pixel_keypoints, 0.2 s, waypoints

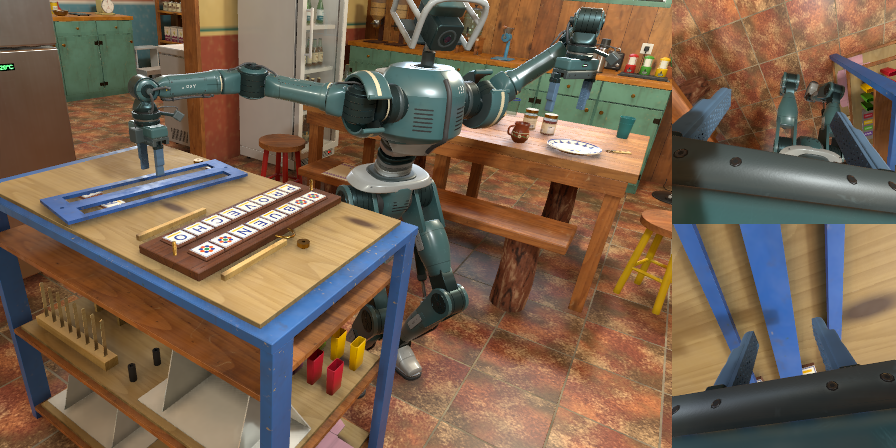R -494 -151 1329, -5 90 43, 78 31 -55, 60. L 609 -313 1311, -7 90 43, -89 14 -43, 110. Base. Camera 557, 7 -90 -43

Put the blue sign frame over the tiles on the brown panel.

R312358507308417508324429507 L739252500 B500500500
